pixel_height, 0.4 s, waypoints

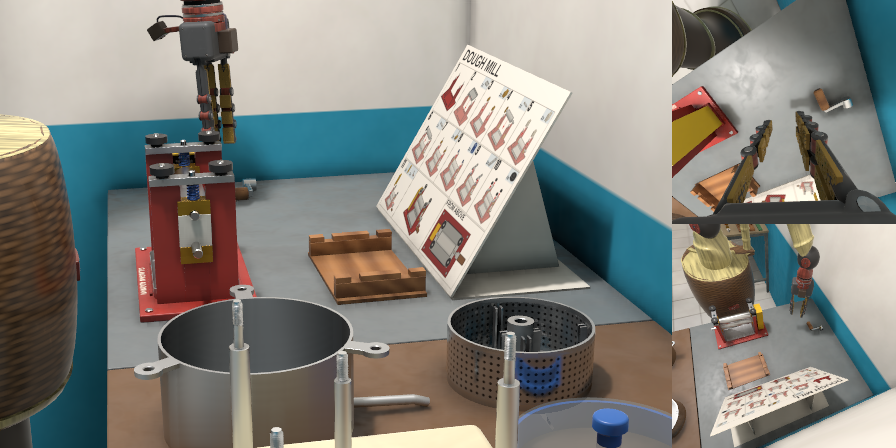R -195 385 1702, 6 100 -3, 25 2 97, 38. Camera 523, 0 30 95, 100 1 0

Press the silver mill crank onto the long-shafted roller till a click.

R232167057502447508500
